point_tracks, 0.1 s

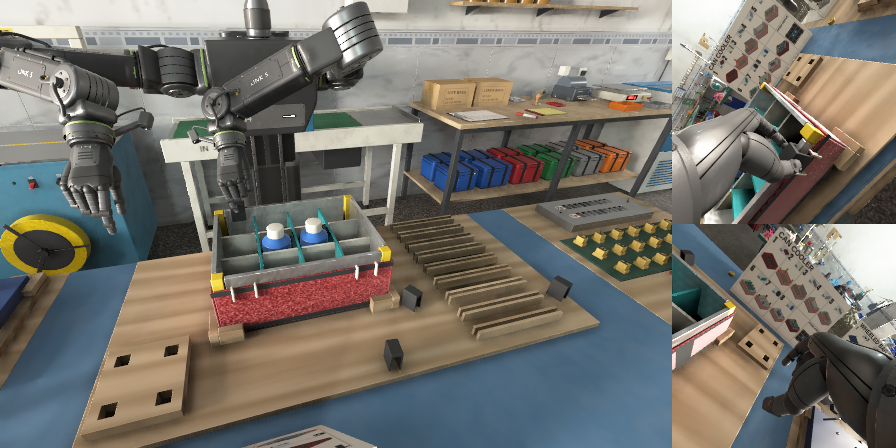R -358 -10 535, -1 85 52, 28 50 -82, 32, tips 13 8 104, 13 70 105, 5 37 62, -8 34 55, -18 33 50. L -212 -41 702, 10 82 56, -15 -54 83, 8, tips 16 -24 104, 13 -51 105, 6 -38 52, -8 -36 47, -17 -33 45. Base. Camera 482, 1 -85 -52
0: (86.6, 144.5, 0.472)
1: (119.2, 209.1, 0.556)
2: (110.6, 224.8, 0.513)
3: (0.013, 0.008, 0.104)
4: (0.013, 0.070, 0.105)
5: (0.005, 0.037, 0.062)
6: (-0.008, 0.034, 0.055)
7: (-0.018, 0.033, 0.050)
10: (219.0, 150.7, 0.635)
11: (236.3, 200.6, 0.714)
12: (235.1, 207.1, 0.691)
13: (0.016, -0.024, 0.104)
14: (0.013, -0.051, 0.105)
15: (0.006, -0.038, 0.052)
16: (-0.008, -0.036, 0.047)
17: (-0.017, -0.033, 0.045)
base: (0.000, 0.000, 0.000)

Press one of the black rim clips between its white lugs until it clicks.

0: (86.5, 144.5, 0.472)
1: (119.1, 209.2, 0.556)
2: (110.6, 224.8, 0.513)
3: (0.012, 0.009, 0.104)
7: (-0.018, 0.033, 0.049)
10: (219.6, 154.4, 0.639)
11: (236.6, 204.6, 0.715)
12: (235.7, 209.3, 0.698)
13: (0.016, -0.042, 0.099)
14: (0.016, -0.033, 0.098)
16: (-0.008, -0.035, 0.047)
